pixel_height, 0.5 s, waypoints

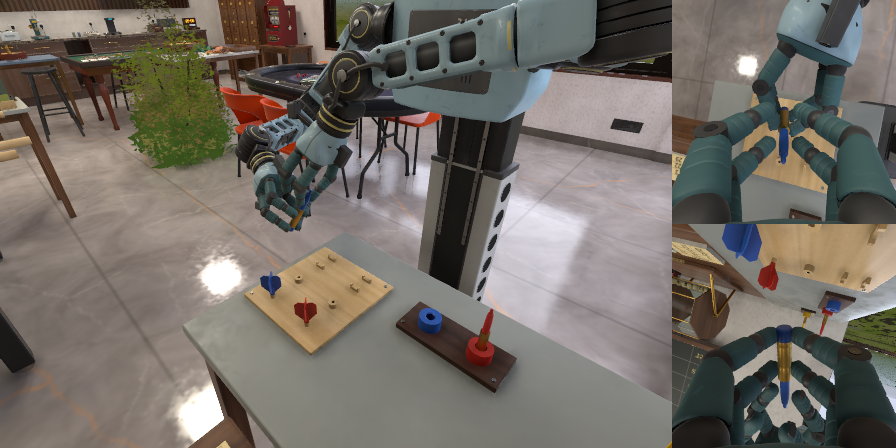R -85 341 570, 45 36 -81, 77 30 56, 8, tips 19 -11 131, 19 12 130, -19 12 130, -19 -11 131. L -69 283 569, -45 88 14, 57 16 80, 15, tips 19 16 131, 19 -16 131, -19 -16 131, -19 16 131. Base. Camera 487, -1 53 85, 100 2 0

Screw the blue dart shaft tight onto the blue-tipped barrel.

R293217146500500500492t500514494i500475486m500475486r500525486 L298196202559383480501t500500500i500500500m500500500r500500500 B500500500
